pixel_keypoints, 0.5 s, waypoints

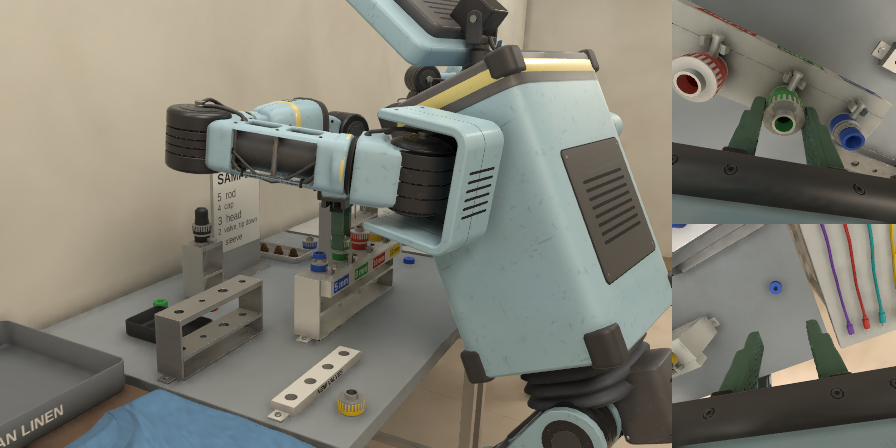R 200 -142 1560, -2 97 25, 65 -18 74, 44. L 10 30 1226, -2 97 25, -29 23 -93, 37. Base. Camera 501, 2 -97 -26

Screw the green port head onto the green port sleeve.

R583338500573414500587410500 L506431501492524518516522483 B500500500
